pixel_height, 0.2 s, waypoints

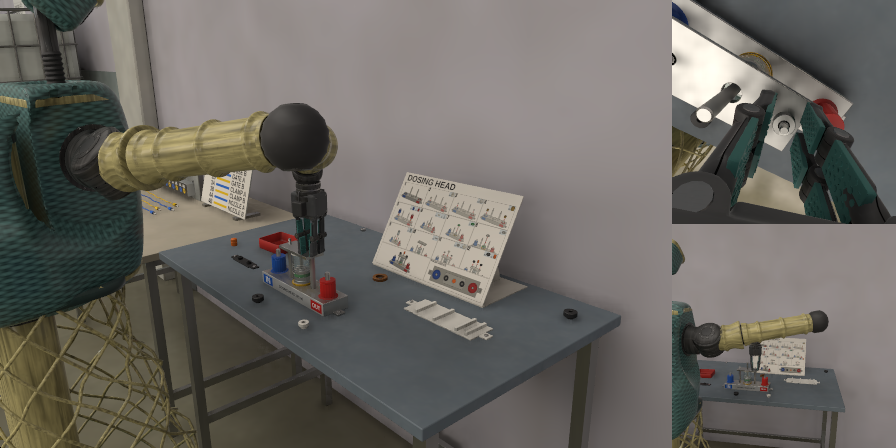R -84 515 1450, 0 100 -1, 79 0 -62, 26. Base. Camera 668, -1 30 95, 100 4 0

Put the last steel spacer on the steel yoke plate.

R310242164 B500500500
